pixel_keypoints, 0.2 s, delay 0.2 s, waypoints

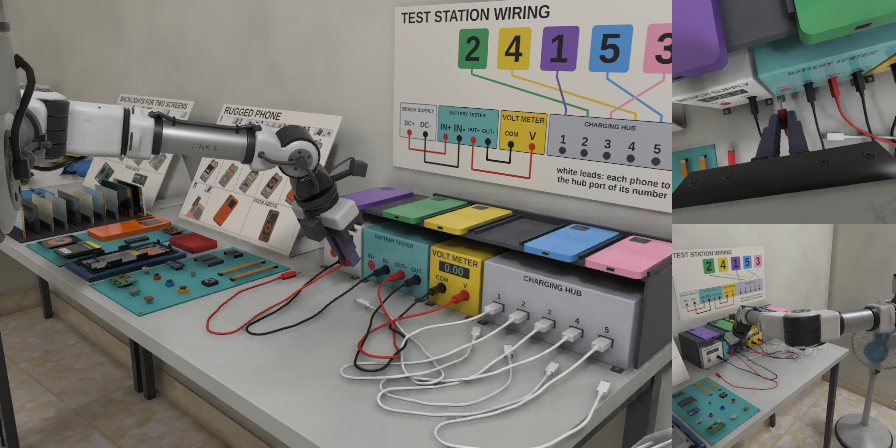R 21 55 1086, 37 74 56, 68 19 -70, 11. Camera 407, -1 -96 -27

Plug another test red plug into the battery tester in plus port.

R493481503515557500524561507
